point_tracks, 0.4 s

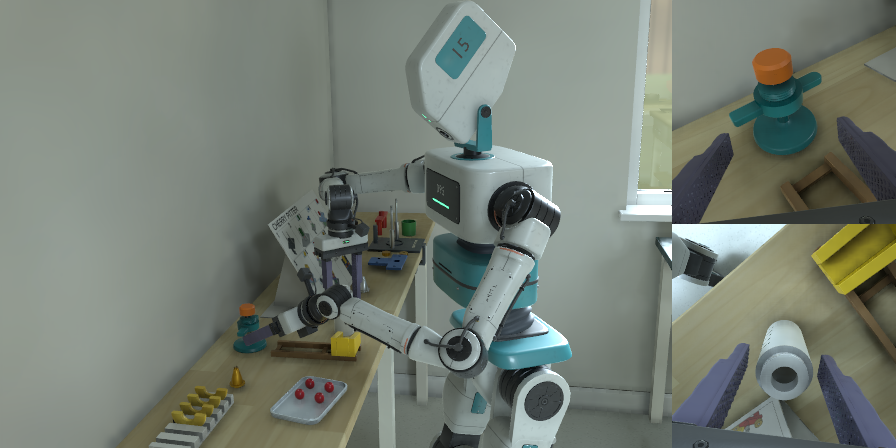R 18 185 1782, 4 96 26, -87 16 -47, 68. L -167 259 1694, -64 36 68, 66 -22 72, 103. Base. Camera 739, -4 -96 -26
0: (340.5, 250.8, 1.750)
1: (357.0, 292.5, 1.803)
2: (326.9, 299.8, 1.761)
10: (295.1, 317.6, 1.612)
11: (283.4, 322.6, 1.739)
12: (246.1, 339.5, 1.650)
base: (0.000, 0.000, 0.000)

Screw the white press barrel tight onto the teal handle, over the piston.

0: (340.6, 251.8, 1.751)
1: (351.0, 295.0, 1.795)
2: (333.2, 299.3, 1.770)
10: (295.1, 317.8, 1.612)
11: (283.4, 322.7, 1.739)
12: (246.1, 339.7, 1.650)
